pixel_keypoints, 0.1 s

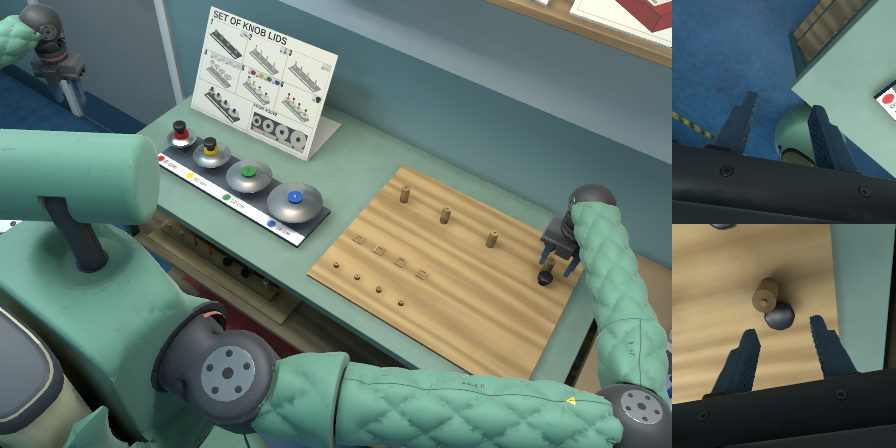R 502 94 1296, -5 63 77, 82 47 -33, 48. L -680 -323 1452, -4 64 77, 99 11 -4, 48. Base. Camera 1124, 4 -64 -77

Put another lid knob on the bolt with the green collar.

R733518509701555509729576509 L220251500 B500500500
